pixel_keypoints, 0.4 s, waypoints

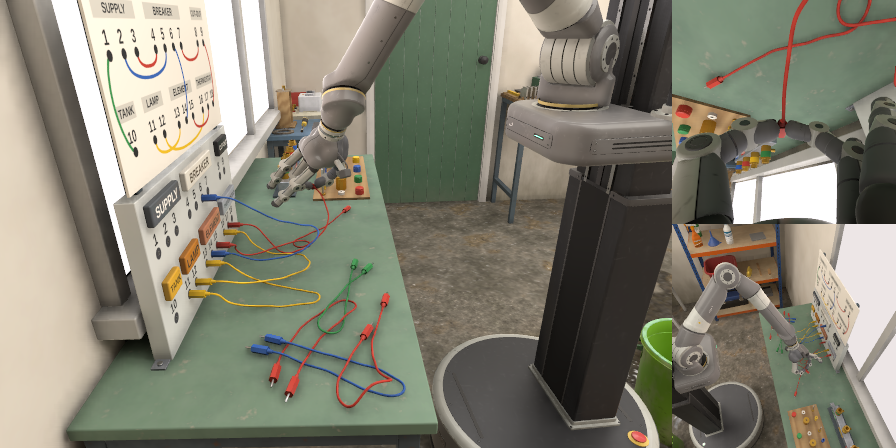R -60 -95 1109, -27 61 74, -86 19 -47, 5, tips 0 -17 159, 30 107 171, 0 11 162, -30 96 176. Camera 479, -4 -91 -41

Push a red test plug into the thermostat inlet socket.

R480378498463435480458438478t500520486i500500501m500467474r500499501
